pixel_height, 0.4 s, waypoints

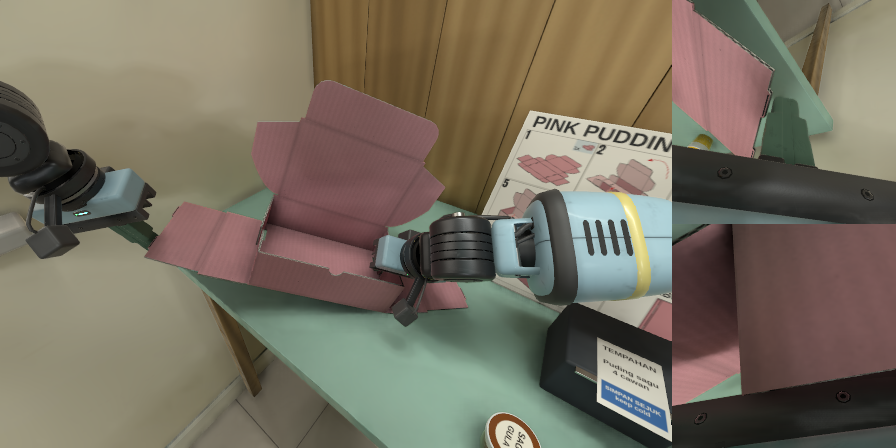R 86 386 367, -31 75 59, -93 -36 -2, 2. L -280 281 317, 14 94 31, -98 17 -7, 0. Base. Head 0 38. Camera 407, 0 61 79, 100 0 0

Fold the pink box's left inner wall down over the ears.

R379265020502500487498 L163230144499500500501
